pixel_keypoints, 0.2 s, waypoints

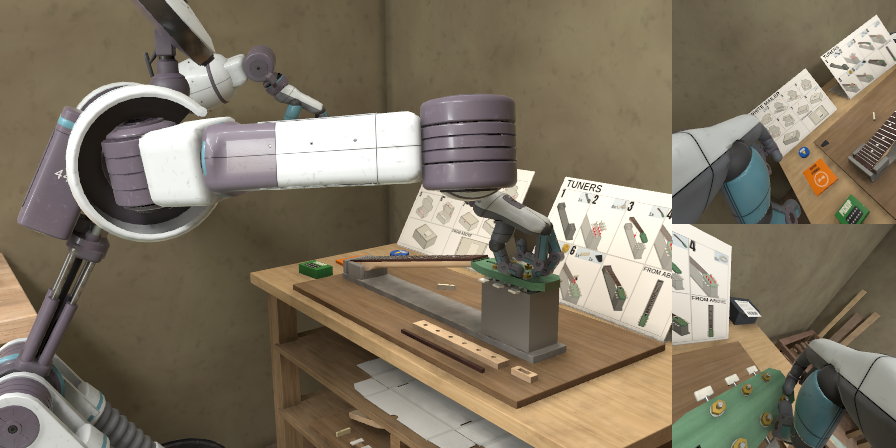R 352 99 1275, 10 98 18, 84 2 -55, 4, tips 25 41 133, 27 75 136, 9 56 79. L -74 -214 1882, 4 97 23, -94 12 -33, 42, tips 22 -16 147, 21 -101 148, 9 -55 93. Base. Camera 566, -4 -97 -23

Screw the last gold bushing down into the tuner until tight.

R686483499681578500697579499t500499500i500501500m500499505 L470315500t499499500i500500500m500500499 B500500500
